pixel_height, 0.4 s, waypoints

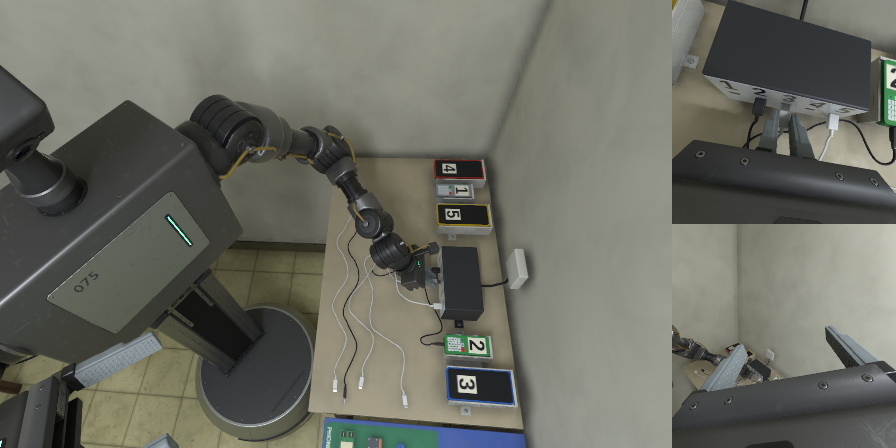R -188 358 51, 86 7 50, 48 -41 -77, 110. L 191 1047 435, 60 80 -5, -9 0 -100, 15. Base. Camera 1104, -6 86 51, 100 7 0

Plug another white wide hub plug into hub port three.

R151391746 L435279057500500500485 B500500500
